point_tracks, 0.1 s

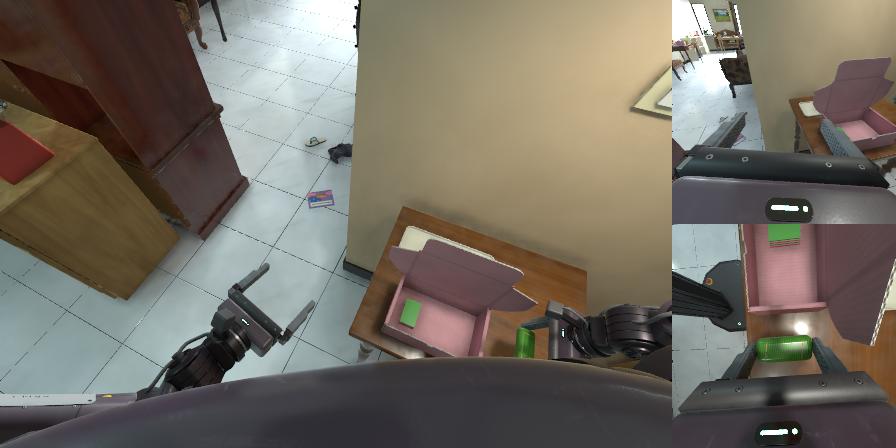R 419 266 667, -30 44 84, 39 -75 53, 79. L -99 127 603, 57 -52 63, 79 57 -24, 110. Base. Camera 1624, 0 -54 -84
0: (580.0, 337.3, 0.566)
1: (524.9, 366.9, 0.641)
2: (527.5, 323.4, 0.694)
10: (238.1, 332.3, 0.527)
11: (310.2, 307.9, 0.587)
12: (261.2, 267.1, 0.619)
base: (0.000, 0.000, 0.000)

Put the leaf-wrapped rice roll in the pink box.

0: (542.4, 328.2, 0.588)
1: (493.3, 357.4, 0.663)
2: (498.5, 316.5, 0.715)
10: (238.3, 331.7, 0.528)
11: (310.3, 307.4, 0.588)
12: (261.4, 266.7, 0.619)
